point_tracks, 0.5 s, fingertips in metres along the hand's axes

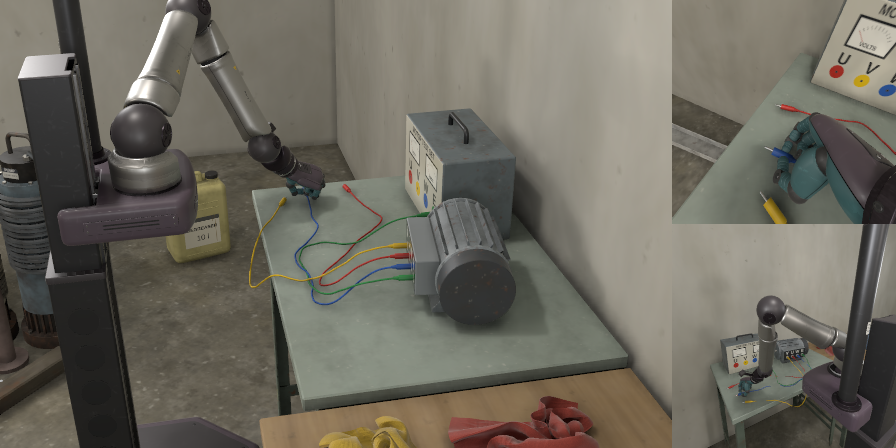R -75 -74 2291, -7 64 76, 98 -12 19, 0, tips 18 35 106, 19 55 108, 7 43 64, -10 41 57, -22 41 52. Base. Camera 1010, -2 -89 -46
0: (307.7, 161.7, 2.199)
1: (301.7, 194.6, 2.289)
2: (309.3, 193.7, 2.293)
3 thumb: (0.018, 0.035, 0.106)
4 index: (0.019, 0.055, 0.108)
5 middle: (0.007, 0.043, 0.064)
6 ring: (-0.010, 0.041, 0.057)
7 little: (-0.022, 0.041, 0.052)
base: (0.000, 0.000, 0.000)

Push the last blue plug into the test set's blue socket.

0: (331.4, 146.7, 2.121)
1: (325.7, 177.8, 2.219)
2: (333.6, 179.3, 2.217)
3 thumb: (0.021, 0.059, 0.089)
4 index: (0.025, 0.031, 0.088)
5 middle: (0.007, 0.044, 0.063)
6 ring: (-0.011, 0.043, 0.055)
7 little: (-0.021, 0.041, 0.051)
